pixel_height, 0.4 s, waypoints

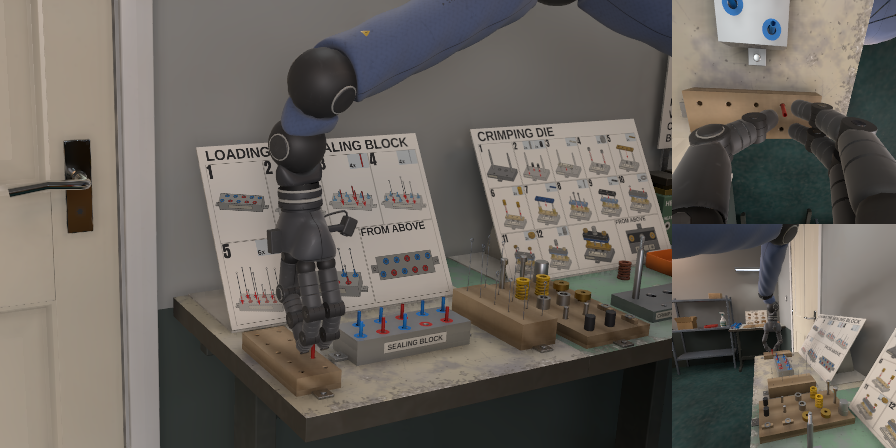R -23 496 1243, 8 100 -6, 48 -9 -87, 13, tips 0 -18 177, 15 17 178, -15 16 178. Base. Camera 559, 1 26 96, 100 -3 0

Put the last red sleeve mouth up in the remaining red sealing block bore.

R307333063500500500491t500505500i500495500m500496501
